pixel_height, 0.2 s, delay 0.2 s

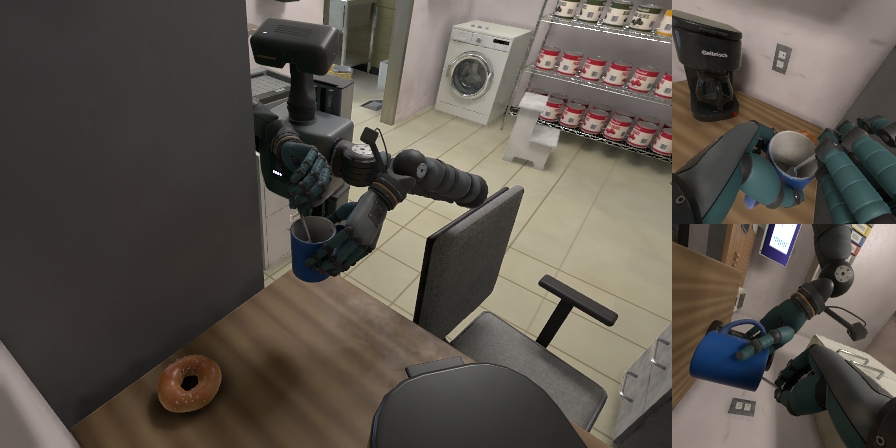R -39 381 554, -23 19 -95, 93 -26 -28, 0, tips 15 40 124, 21 53 125, 4 54 125, -12 49 122, -28 51 109. L -5 450 529, -78 62 2, 2 -1 100, 73, tips 15 -6 125, 21 -96 127, 4 -91 125, -13 -90 122, -27 -91 109. Camera 640, 4 61 79, 100 -7 0

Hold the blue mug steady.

R298202258500500500501t501513495i499491497m500493496r500500500 L315241193500500500485t503466495i500514502m500517498r500500500l500499500
